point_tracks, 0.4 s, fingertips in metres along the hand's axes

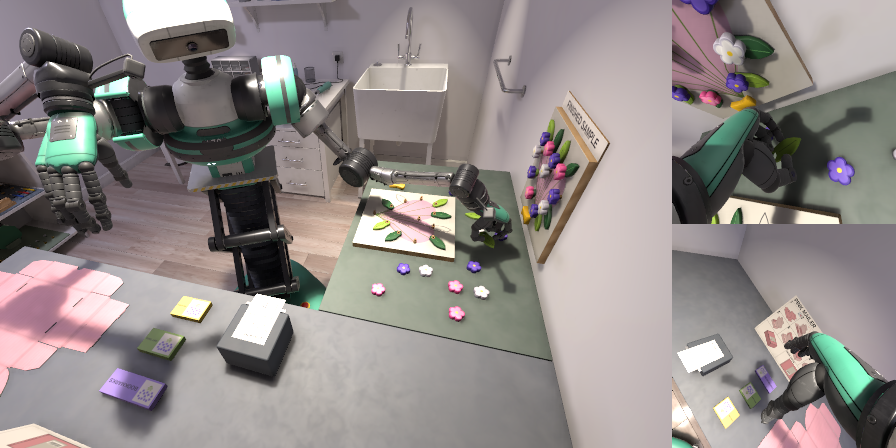R -361 -37 506, 7 76 65, 19 63 -75, 96, tips 15 -12 123, 21 106 124, 4 106 125, -13 107 122, -28 104 102. L 418 46 859, 4 77 64, -99 10 -6, 12, tips 17 -28 107, 18 -65 108, 7 -44 64, -10 -42 57, -21 -41 52. Base. Camera 667, -7 -76 -65
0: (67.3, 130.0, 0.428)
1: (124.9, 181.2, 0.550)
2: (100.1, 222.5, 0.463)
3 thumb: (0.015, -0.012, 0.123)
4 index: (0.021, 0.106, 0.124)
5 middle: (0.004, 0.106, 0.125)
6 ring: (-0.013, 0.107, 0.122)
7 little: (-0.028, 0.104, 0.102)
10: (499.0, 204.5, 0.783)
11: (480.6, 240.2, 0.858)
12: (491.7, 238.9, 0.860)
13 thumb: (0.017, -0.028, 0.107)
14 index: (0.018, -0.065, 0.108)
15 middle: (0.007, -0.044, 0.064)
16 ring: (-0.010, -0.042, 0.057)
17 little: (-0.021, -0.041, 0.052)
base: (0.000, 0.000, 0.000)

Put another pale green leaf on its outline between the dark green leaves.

0: (67.4, 130.1, 0.428)
1: (124.9, 181.3, 0.550)
2: (100.1, 222.6, 0.462)
10: (483.5, 195.0, 0.796)
11: (469.1, 231.2, 0.870)
12: (474.7, 229.1, 0.876)
13 thumb: (0.017, -0.032, 0.105)
14 index: (0.019, -0.058, 0.105)
15 middle: (0.007, -0.045, 0.063)
16 ring: (-0.010, -0.043, 0.057)
17 little: (-0.021, -0.042, 0.051)
base: (0.000, 0.000, -0.001)
